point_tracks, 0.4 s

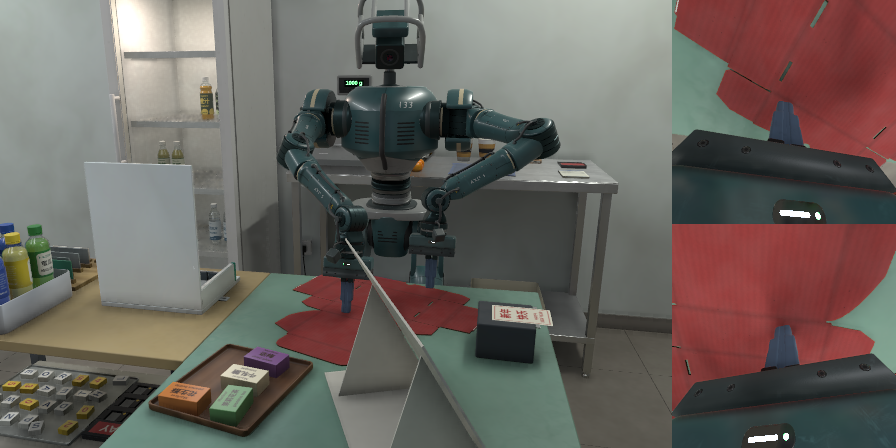R 24 195 1349, -5 99 11, -97 -7 22, 0. L 235 147 1435, -4 99 12, -97 -7 24, 0. Base. Camera 559, -1 -96 -26
0: (348.1, 255.6, 1.337)
1: (349.5, 306.6, 1.347)
2: (341.2, 305.7, 1.352)
10: (432.2, 234.4, 1.420)
11: (425.1, 281.6, 1.437)
12: (433.2, 282.4, 1.433)
base: (0.000, 0.000, 0.000)

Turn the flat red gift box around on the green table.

0: (348.4, 258.9, 1.338)
1: (350.1, 309.8, 1.348)
2: (341.8, 308.9, 1.353)
10: (439.8, 244.6, 1.324)
11: (432.5, 295.4, 1.338)
12: (441.3, 296.2, 1.333)
